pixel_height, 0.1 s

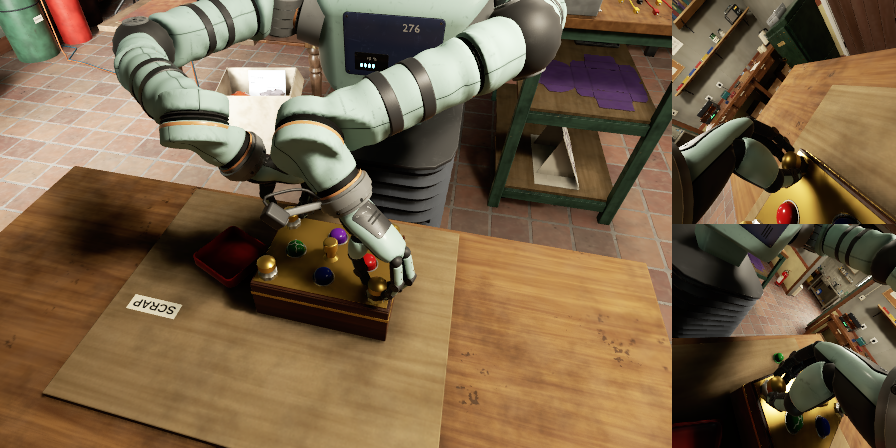R -75 442 476, 0 100 0, 97 0 26, 18, tips 13 24 104, 20 55 105, 6 54 105. L 44 443 342, 0 100 -1, -87 0 50, 18, tips 12 -24 104, 20 -55 105, 4 -54 105. Base. Camera 558, -1 70 71, 100 2 0

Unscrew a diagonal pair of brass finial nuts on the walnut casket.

R290210115500514500501t500499500i500501500m500501500 L376283115501514500501t500501500i500499500m500499500 B500500500
